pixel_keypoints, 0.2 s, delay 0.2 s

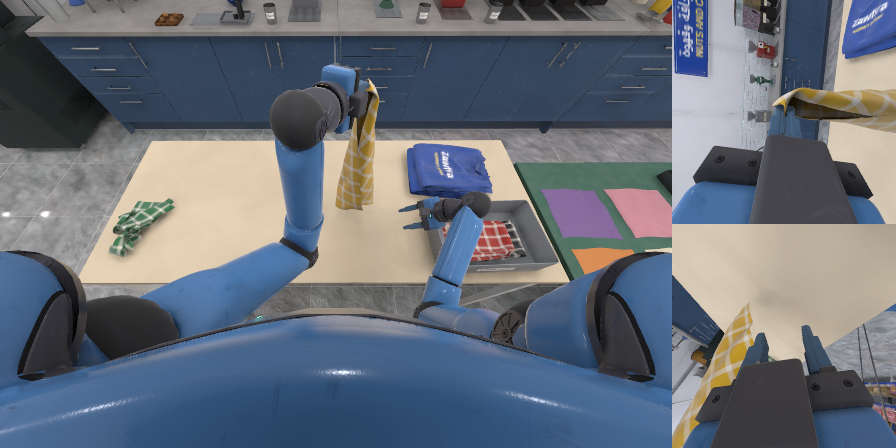R 242 -20 778, -57 13 81, 26 96 3, 50. L 49 -274 454, 45 -60 66, -10 70 70, 3. Base. Head 0 62. Camera 863, 0 -47 -88

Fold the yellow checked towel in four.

R600481500566476500571504500 L495319502521308506524285496 B486455500
